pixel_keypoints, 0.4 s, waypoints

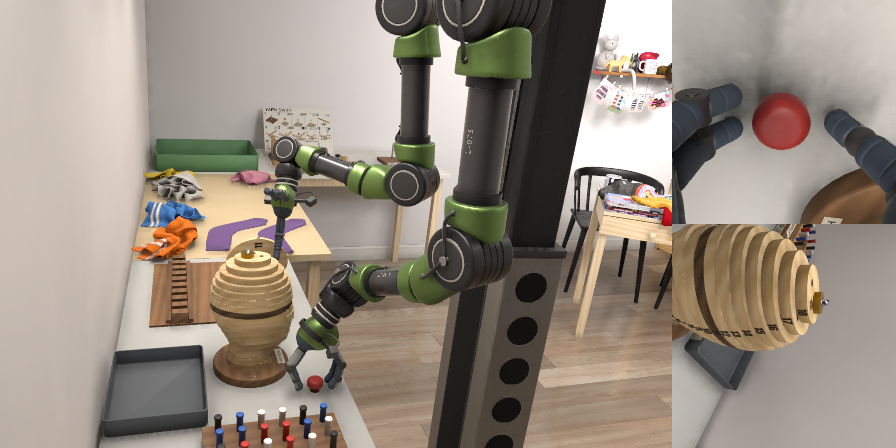R -148 13 1337, -13 63 -76, 2 -77 -64, 126, tips 0 -100 129, 12 102 129, -12 102 129. L -46 340 1224, -7 95 31, -94 5 -35, 52, tips 0 35 145, 12 -34 146, -12 -34 146. Base. Camera 740, 7 -94 -33

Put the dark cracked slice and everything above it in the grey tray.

R440470476427553483419485477t500498498i500500500m500500500 L481603460459684462495678463t500500501i500500500m500500500 B500500500
